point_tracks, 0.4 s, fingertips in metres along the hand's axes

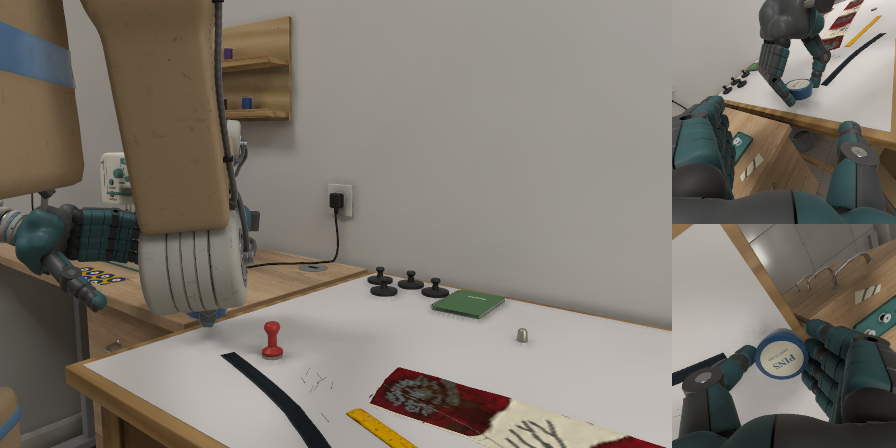R -219 120 933, -13 92 36, -25 -38 89, 68, tips 0 -53 180, 43 41 183, 14 41 183, -14 41 183, -43 41 183. L -382 76 975, 93 36 5, -14 48 -86, 156, tips 0 97 180, 43 -93 183, 14 -93 183, -14 -93 183, -43 -93 183. Camera 1098, 1 -99 -16
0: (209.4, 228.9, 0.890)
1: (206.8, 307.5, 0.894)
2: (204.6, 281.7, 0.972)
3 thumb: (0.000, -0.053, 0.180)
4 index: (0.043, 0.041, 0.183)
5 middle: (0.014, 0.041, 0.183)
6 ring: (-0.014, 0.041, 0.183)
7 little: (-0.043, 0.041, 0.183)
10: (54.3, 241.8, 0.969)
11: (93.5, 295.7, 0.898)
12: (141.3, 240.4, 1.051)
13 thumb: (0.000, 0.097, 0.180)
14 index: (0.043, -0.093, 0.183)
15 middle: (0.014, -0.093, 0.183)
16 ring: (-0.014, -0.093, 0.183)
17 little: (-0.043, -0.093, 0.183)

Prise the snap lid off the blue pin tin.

0: (183.9, 242.7, 0.895)
1: (184.9, 320.4, 0.888)
2: (184.2, 303.7, 0.956)
3 thumb: (0.000, -0.039, 0.179)
4 index: (0.043, 0.034, 0.182)
5 middle: (0.014, 0.034, 0.182)
6 ring: (-0.014, 0.034, 0.182)
7 little: (-0.043, 0.034, 0.182)
10: (54.0, 241.8, 0.968)
11: (93.2, 295.7, 0.898)
12: (141.0, 240.3, 1.051)
